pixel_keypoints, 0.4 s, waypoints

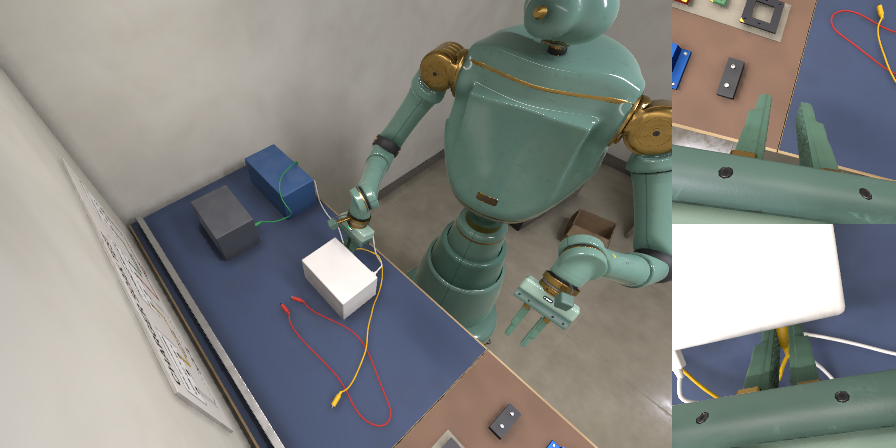R 39 85 1125, -19 75 64, -63 -59 51, 10. L 394 241 772, -44 84 32, -69 -55 47, 24. Base. Camera 1778, -3 -63 -77

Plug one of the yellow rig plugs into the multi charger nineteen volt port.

R520495500516544497507531504 L714600500
